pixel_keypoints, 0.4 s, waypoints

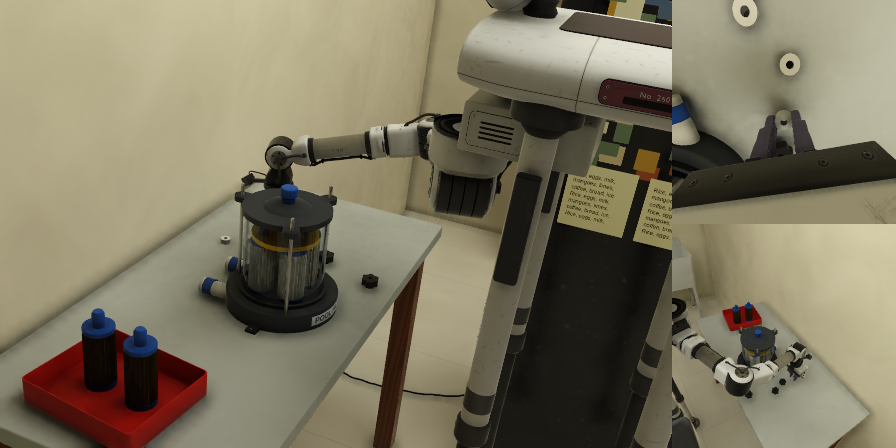R -148 36 1849, -10 89 45, 26 -41 87, 21. Base. Camera 880, 9 -90 -43

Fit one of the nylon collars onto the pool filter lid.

R442367452437441458440436448
